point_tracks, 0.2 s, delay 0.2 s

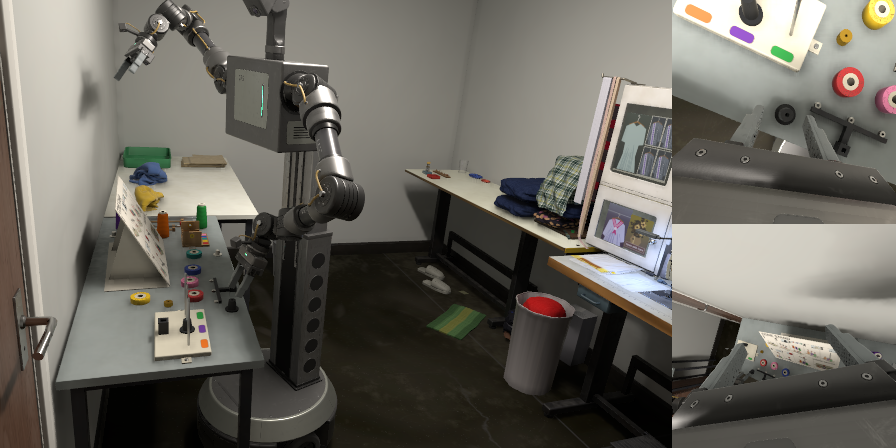R -698 -501 1702, -37 86 -36, -70 0 71, 110. L -294 190 1514, -47 88 5, -49 -31 81, 56. Base. Camera 750, 9 -95 -31
0: (142.6, 45.4, 1.745)
1: (132.6, 67.7, 1.656)
2: (116.6, 75.9, 1.748)
10: (254.1, 251.9, 1.508)
11: (230.9, 282.3, 1.545)
12: (239.6, 293.0, 1.484)
base: (0.000, 0.000, 0.000)

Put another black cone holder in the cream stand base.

0: (142.3, 45.4, 1.745)
1: (132.4, 67.8, 1.655)
2: (116.4, 76.0, 1.748)
10: (255.3, 251.3, 1.515)
11: (232.3, 281.7, 1.551)
12: (241.0, 292.2, 1.490)
